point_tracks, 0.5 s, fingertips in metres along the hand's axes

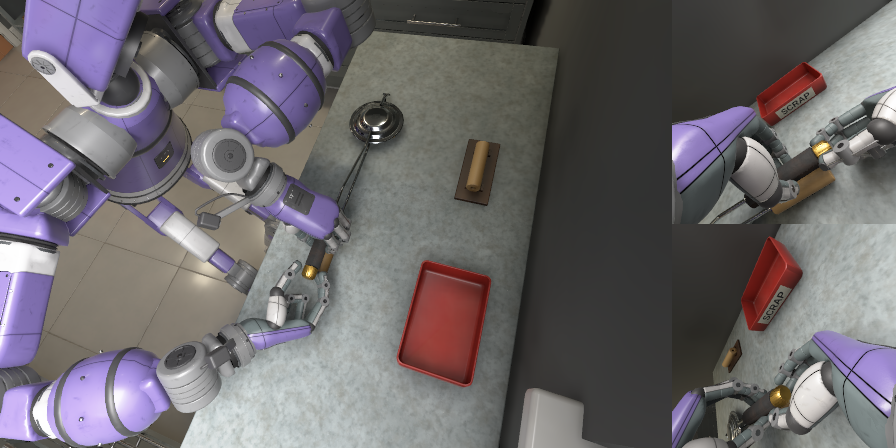R -45 82 608, 32 -87 37, 80 46 39, 28, tips 14 24 124, 24 67 125, 6 67 125, -10 42 58. L -25 32 623, 16 44 89, -93 -23 28, 19, tips 15 -28 124, 20 -62 125, 4 -62 125, -12 -62 121. Base. Camera 633, -16 -44 -89
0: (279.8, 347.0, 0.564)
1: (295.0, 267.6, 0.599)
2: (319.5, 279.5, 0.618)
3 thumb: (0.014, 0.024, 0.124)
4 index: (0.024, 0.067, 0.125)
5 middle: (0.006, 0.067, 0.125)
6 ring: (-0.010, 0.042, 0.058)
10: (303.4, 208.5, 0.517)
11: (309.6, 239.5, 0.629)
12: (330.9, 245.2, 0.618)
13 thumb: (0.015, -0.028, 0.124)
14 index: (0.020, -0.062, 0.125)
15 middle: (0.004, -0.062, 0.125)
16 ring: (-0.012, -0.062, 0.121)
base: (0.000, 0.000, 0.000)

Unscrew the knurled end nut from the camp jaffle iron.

0: (279.5, 347.1, 0.564)
1: (306.1, 269.7, 0.586)
2: (309.3, 278.0, 0.630)
3 thumb: (0.015, 0.025, 0.124)
4 index: (0.023, 0.068, 0.125)
5 middle: (0.007, 0.069, 0.125)
6 ring: (-0.010, 0.040, 0.065)
10: (303.6, 208.4, 0.517)
11: (313.7, 240.5, 0.627)
12: (326.9, 243.9, 0.620)
13 thumb: (0.016, -0.041, 0.121)
14 index: (0.020, -0.054, 0.123)
15 middle: (0.004, -0.057, 0.124)
16 ring: (-0.013, -0.061, 0.120)
